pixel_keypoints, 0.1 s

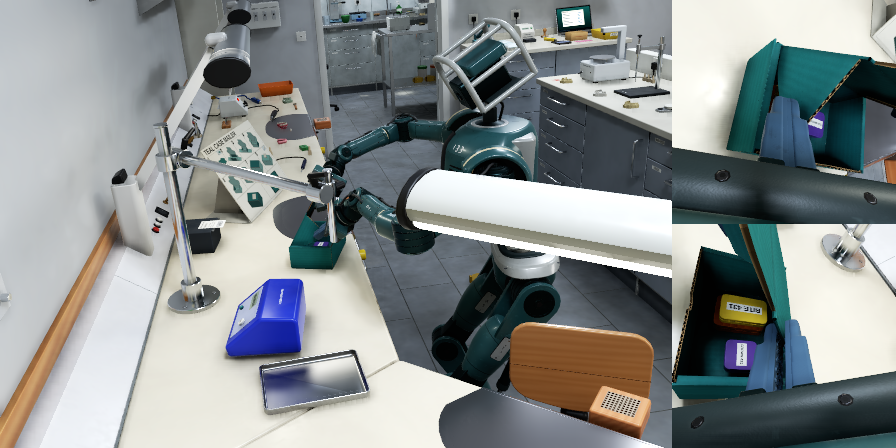R -64 -62 1965, -39 76 -52, -88 -47 -4, 5. L -49 30 1811, -57 42 70, 16 -79 60, 0. Base. Camera 1715, -8 -92 -39

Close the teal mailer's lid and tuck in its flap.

R498433500483475501479471501 L503472477481498480480509476 B500500500
